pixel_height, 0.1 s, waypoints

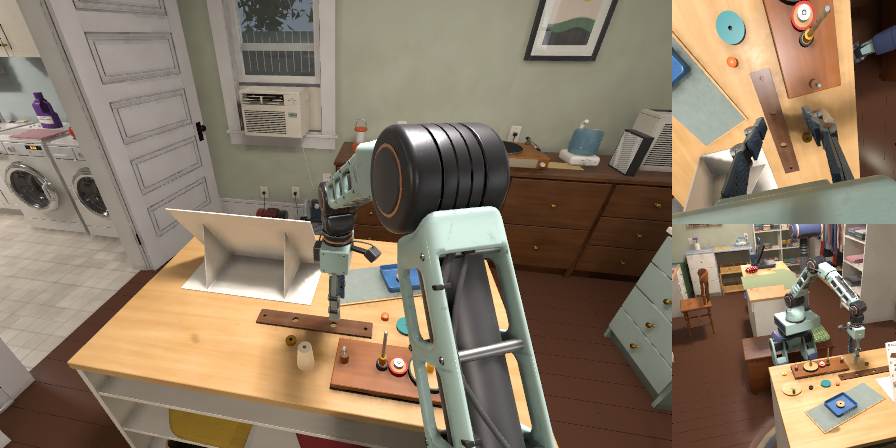R 3 553 547, 0 100 -1, -17 -1 -99, 64. Base. Camera 684, 0 52 85, 100 0 0

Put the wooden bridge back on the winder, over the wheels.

R317305077501500501500 B500500500
